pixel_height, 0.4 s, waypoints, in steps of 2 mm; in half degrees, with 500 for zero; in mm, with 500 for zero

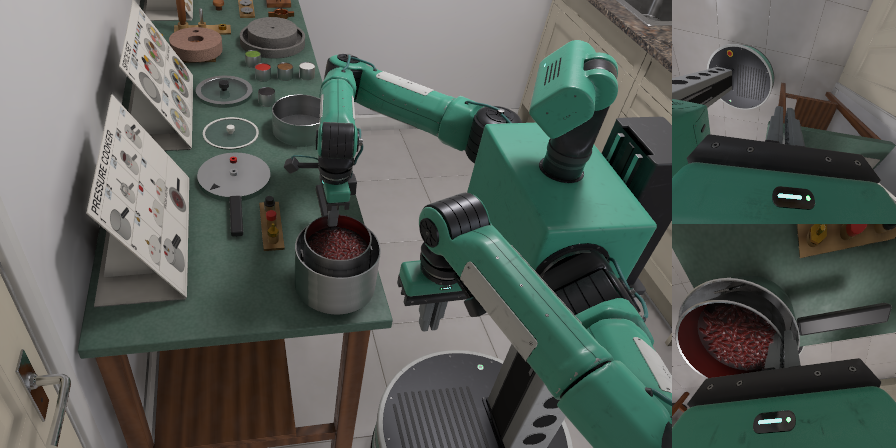R 44 878 974, 1 100 0, -16 0 99, 3. L 190 732 582, 1 100 0, -98 1 -18, 5. Camera 1874, 4 68 74, 100 -6 0

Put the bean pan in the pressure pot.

R331236470499499500497 L428320571500500500503
